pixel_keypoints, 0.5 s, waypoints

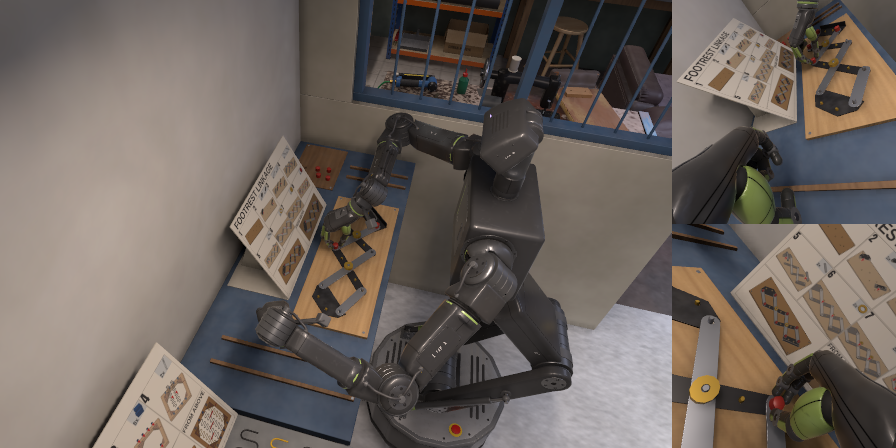R -1 60 1498, -4 69 72, -99 5 -10, 11, tips 15 33 125, 25 60 125, 7 59 126, -10 43 56, -22 42 51. L -132 269 1173, -4 70 71, 17 71 -69, 18, tips 17 -24 106, 17 -70 108, 6 -43 74, -10 -40 66, -21 -39 60. Base. Camera 1950, 4 -70 -71

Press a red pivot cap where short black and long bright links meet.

R501469484507511485492511484t500494500i499507501m500509499r500498505l501498505 L444619500447672498445649502t500501500i500499500m500500500r500500500l500500500 B500500500
